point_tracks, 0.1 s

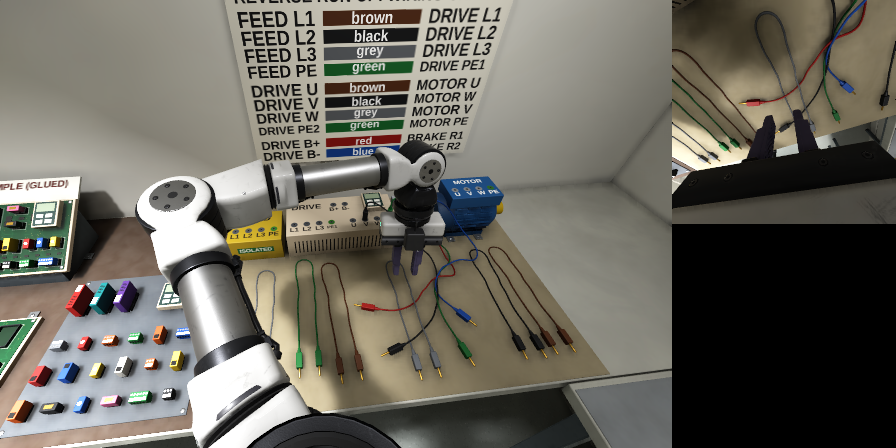R 141 90 610, 2 85 53, 100 0 -3, 26. Base. Head -6 43. Camera 606, 0 -73 -69
0: (411.0, 216.6, 0.546)
1: (392.7, 266.9, 0.610)
2: (415.5, 267.0, 0.609)
base: (0.000, 0.000, 0.000)
head: (-0.099, 0.759)

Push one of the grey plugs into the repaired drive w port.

0: (415.8, 225.7, 0.553)
1: (399.5, 280.3, 0.601)
2: (422.4, 279.7, 0.601)
